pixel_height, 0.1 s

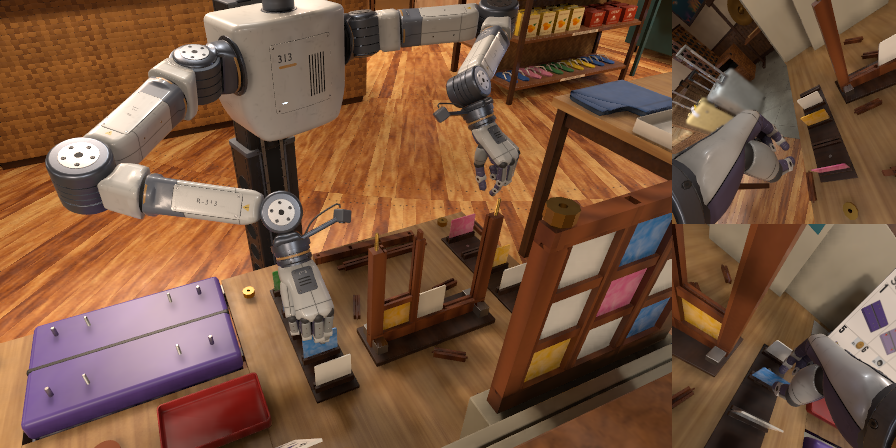R -46 642 541, 1 100 2, 38 1 -92, 6, tips 15 32 125, 15 61 125, 6 44 75, -10 40 66, -22 39 59. L 322 567 874, 0 100 1, -61 -1 79, 3, tips 15 -34 124, 16 -60 125, 7 -44 74, -10 -40 66, -21 -39 59. Base. Camera 719, -2 60 80, 100 3 0

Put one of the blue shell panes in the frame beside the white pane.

R318333071500500500494t500507500i500496500m500500499r500500500l500500500 L487187153500500500499t500500500i500500500m499500500r500500500l500500500 B500500500
